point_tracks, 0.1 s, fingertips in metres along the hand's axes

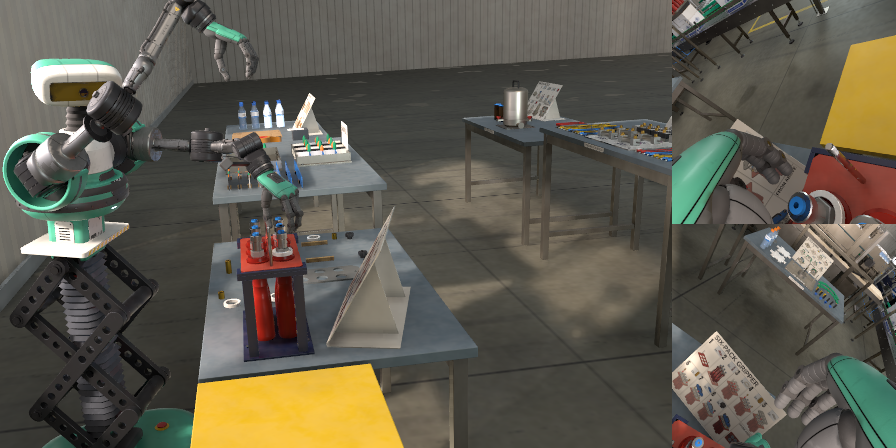R -251 -383 1737, 12 95 28, 98 -15 10, 38, tips 15 20 124, 21 74 125, 4 73 125, -13 74 122, -28 76 109. L -140 3 1728, 5 96 28, -82 -12 57, 58, tips 15 -10 125, 24 -83 126, 6 -84 125, -10 -41 65, -22 -40 58. Base. Camera 799, -5 -96 -28
0: (229.3, 24.5, 1.704)
1: (225.4, 74.6, 1.734)
2: (248.2, 71.7, 1.740)
3 thumb: (0.015, 0.020, 0.124)
4 index: (0.021, 0.074, 0.125)
5 middle: (0.004, 0.073, 0.125)
6 ring: (-0.013, 0.074, 0.122)
7 little: (-0.028, 0.076, 0.109)
10: (275.9, 178.1, 1.694)
11: (268.0, 222.4, 1.750)
12: (291.7, 226.1, 1.706)
13 thumb: (0.015, -0.010, 0.125)
14 index: (0.024, -0.083, 0.126)
15 middle: (0.006, -0.084, 0.125)
16 ring: (-0.010, -0.041, 0.065)
17 little: (-0.022, -0.040, 0.058)
base: (0.000, 0.000, 0.000)

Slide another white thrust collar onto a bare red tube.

0: (229.1, 24.3, 1.704)
1: (225.3, 74.4, 1.734)
2: (248.1, 71.5, 1.740)
4 index: (0.021, 0.073, 0.125)
6 ring: (-0.012, 0.073, 0.122)
7 little: (-0.027, 0.076, 0.109)
10: (275.5, 173.0, 1.690)
11: (267.5, 217.5, 1.746)
12: (291.1, 221.2, 1.702)
13 thumb: (0.015, -0.011, 0.125)
14 index: (0.024, -0.084, 0.126)
15 middle: (0.006, -0.083, 0.125)
16 ring: (-0.010, -0.041, 0.066)
17 little: (-0.021, -0.040, 0.059)
